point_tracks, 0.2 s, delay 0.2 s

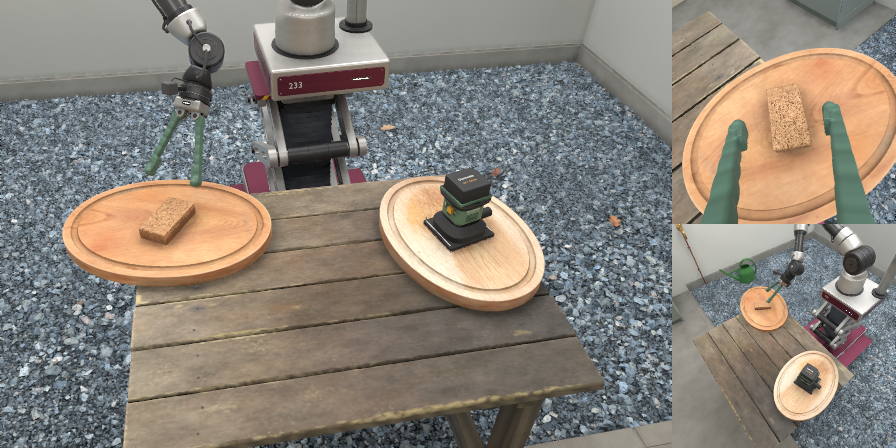R -334 -100 1232, -26 97 -2, -94 -24 25, 90. Camera 856, 2 -76 -65
0: (187.6, 118.0, 1.235)
1: (195.7, 180.4, 1.218)
2: (149.2, 168.4, 1.246)

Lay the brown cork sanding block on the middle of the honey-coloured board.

0: (189.7, 108.3, 1.233)
1: (198.0, 170.6, 1.217)
2: (151.3, 158.9, 1.245)
